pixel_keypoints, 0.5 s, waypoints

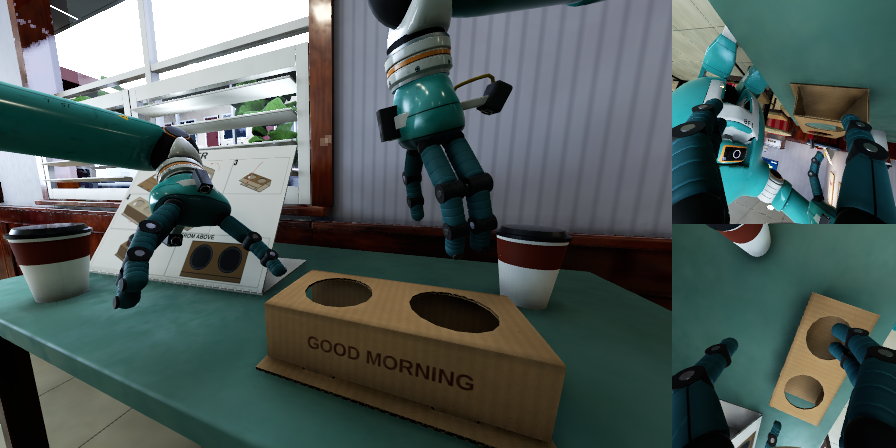R 118 -3 262, 24 93 27, 3 27 -96, 104, tips 0 -61 145, 12 60 147, -12 59 147. L -125 52 243, 55 70 -45, 58 6 81, 126, tips 0 75 146, 12 -74 147, -12 -74 147. Base. Camera 168, 0 -99 -14

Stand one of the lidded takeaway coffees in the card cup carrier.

R668333747647457662737460766t500500500i500500500m500500500 L339437512424531522275549539t500500500 B500500500
